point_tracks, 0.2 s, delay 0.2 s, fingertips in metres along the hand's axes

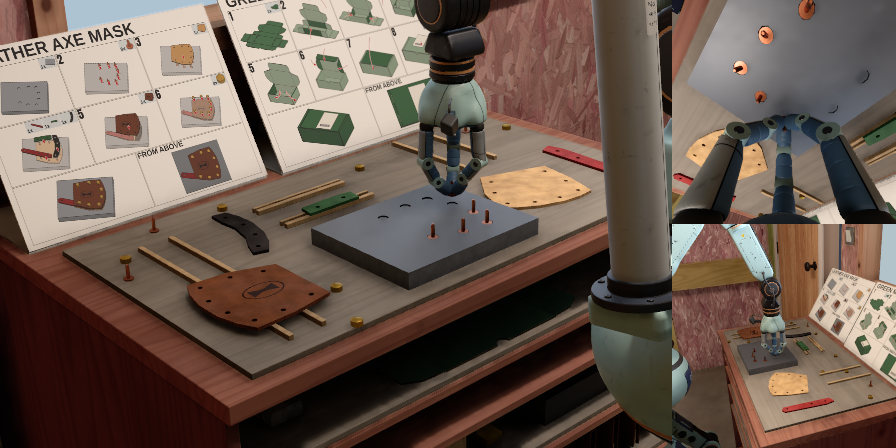R 159 -55 1528, 4 91 40, -79 -22 57, 1, tips 0 -8 146, 7 4 147, -8 4 146. Base. Camera 630, -4 -92 -40
0: (451.3, 98.2, 1.480)
1: (457.8, 184.0, 1.522)
2: (445.0, 181.1, 1.534)
3 thumb: (0.000, -0.008, 0.146)
4 index: (0.007, 0.004, 0.147)
5 middle: (-0.008, 0.004, 0.146)
base: (0.000, 0.000, 0.000)

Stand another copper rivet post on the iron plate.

0: (451.1, 108.0, 1.485)
1: (457.5, 193.2, 1.528)
2: (445.1, 190.2, 1.540)
3 thumb: (0.000, -0.002, 0.143)
4 index: (-0.001, 0.000, 0.142)
5 middle: (0.000, 0.000, 0.141)
